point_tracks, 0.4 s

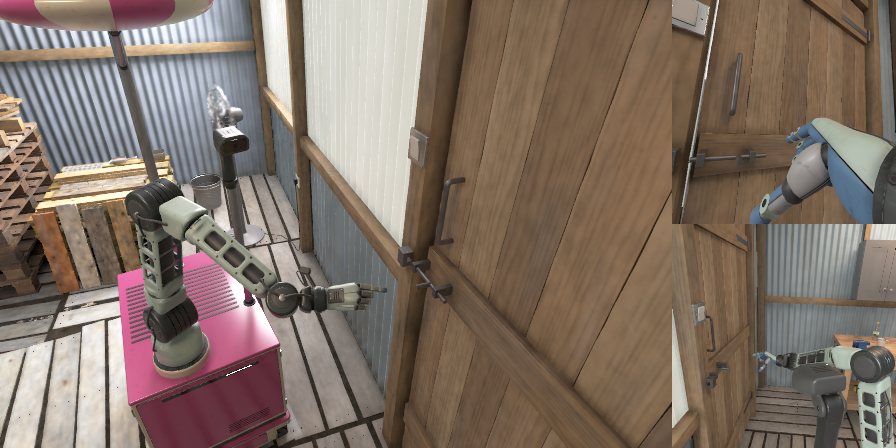R 82 176 972, 73 20 65, 68 -30 -67, 61, tips 13 -11 103, 13 89 104, 5 37 62, -9 34 56, -18 32 50. Camera 1754, 0 -85 -52
0: (332.5, 288.4, 0.894)
1: (356.1, 295.7, 0.999)
2: (379.7, 289.8, 0.945)
3: (0.013, -0.011, 0.103)
4: (0.013, 0.089, 0.104)
5: (0.005, 0.037, 0.062)
6: (-0.009, 0.034, 0.056)
7: (-0.018, 0.032, 0.050)

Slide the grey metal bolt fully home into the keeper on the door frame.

0: (361.2, 281.2, 0.910)
1: (373.1, 295.2, 1.018)
2: (399.1, 283.8, 0.984)
3: (0.013, -0.010, 0.103)
4: (0.014, 0.089, 0.104)
